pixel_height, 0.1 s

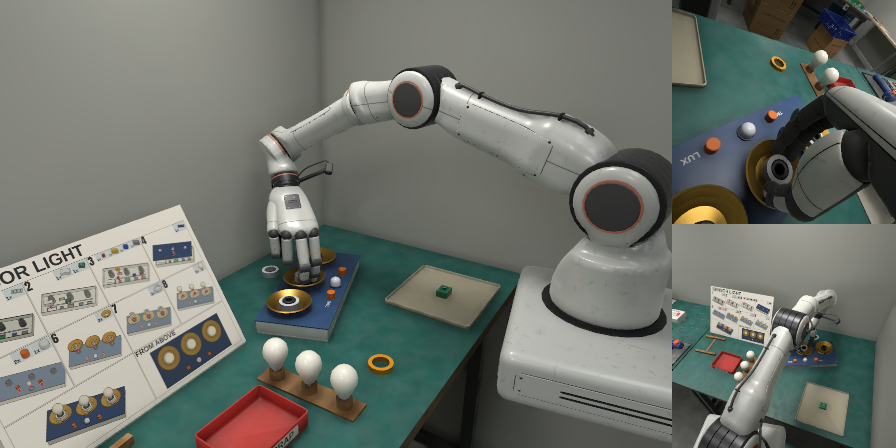R -78 530 1029, 1 100 0, 25 0 -97, 38, tips 22 35 176, 34 94 177, 9 95 178, -14 57 94, -31 56 84. Base. Camera 594, 0 37 93, 100 1 0

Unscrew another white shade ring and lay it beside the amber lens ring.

R304270064500499500499t500500500i500498500m500501500r500500500l501500500 B500500500
